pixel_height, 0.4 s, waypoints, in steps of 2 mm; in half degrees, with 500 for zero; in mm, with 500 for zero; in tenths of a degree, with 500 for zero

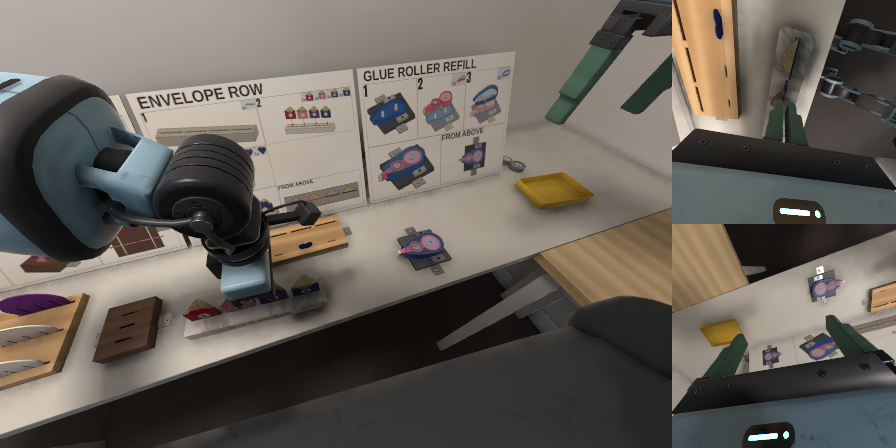R 327 122 287, 0 100 0, -97 0 -23, 110. L -110 342 150, 0 100 -1, 24 -1 -97, 5. Base. Camera 1224, 0 77 63, 100 0 0

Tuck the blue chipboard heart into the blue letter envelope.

R600105551 L280258447500497500507 B500500500
